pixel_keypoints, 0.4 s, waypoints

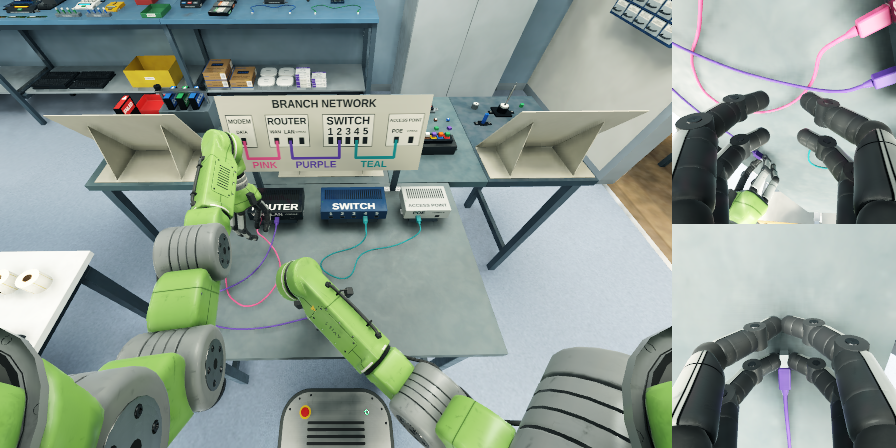R -23 247 761, 20 54 82, 17 80 -57, 0, tips 18 -8 146, 18 5 146, -18 10 146, -18 -10 146. L -235 19 805, 15 79 59, 54 -57 62, 25, tips 18 21 147, 18 -20 146, -18 -21 146, -18 20 147. Base. Head 0 54. Camera 779, 0 -59 -81

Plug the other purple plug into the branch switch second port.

R480609496491623497492634497t500502499i500497499m500496499r500504499 L405456500424503497415514504i500500500m500500500r500500500 B500500500
